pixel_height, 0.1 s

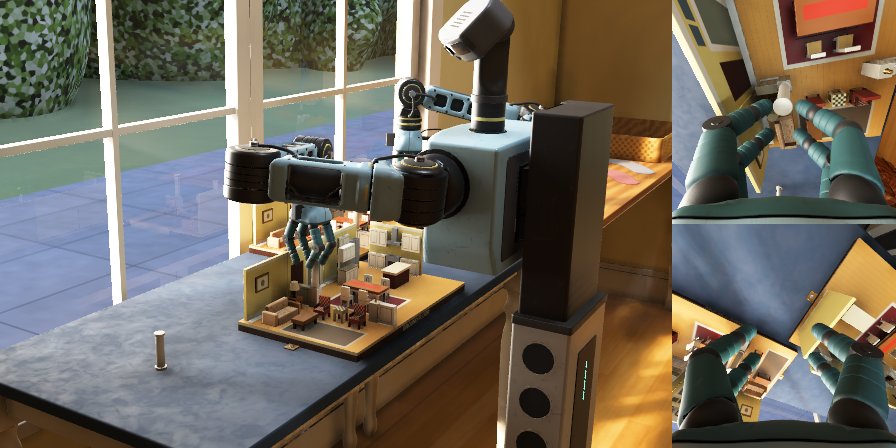R 176 471 2076, -1 100 0, -4 0 -100, 57, tips 19 -36 131, 19 37 131, -19 36 131, -19 -36 131. L -48 554 1737, -2 100 2, 74 2 -68, 22, tips 19 19 131, 19 -19 131, -19 -19 131, -19 19 131. Base. Camera 671, 0 27 96, 100 -1 0

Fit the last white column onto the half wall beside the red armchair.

R406183200500500500501t500500500i500500500m500500500r500500500 L304241153501482500499t500500500i500500500m500500500r500500500 B500500500
